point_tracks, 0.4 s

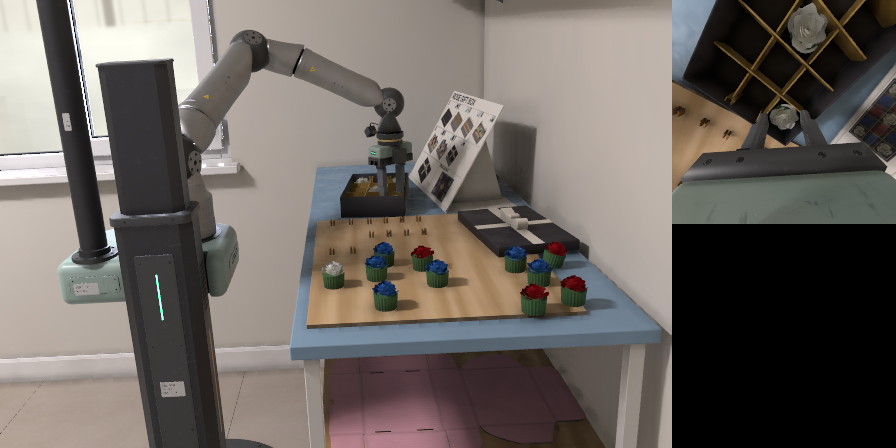R 144 -87 1687, 6 96 29, 80 -22 56, 46. Camera 475, -6 -96 -29
0: (389.2, 143.3, 1.652)
1: (381.0, 191.7, 1.669)
2: (400.1, 186.9, 1.706)

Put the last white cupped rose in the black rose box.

0: (387.6, 132.1, 1.632)
1: (379.2, 181.4, 1.646)
2: (398.8, 176.5, 1.687)
